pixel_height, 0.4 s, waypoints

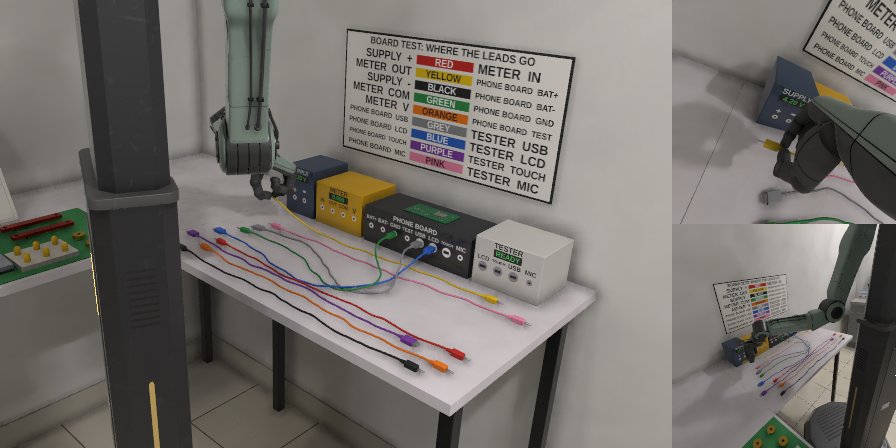R -142 579 1581, -4 99 14, 88 -3 48, 0, tips 22 43 129, 25 63 131, 8 52 81, -13 50 72. Base. Camera 643, 1 38 93, 100 -3 0

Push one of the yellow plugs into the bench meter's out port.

R285197077504553503500t500504498i501496497m500500500r500500500 B500500500
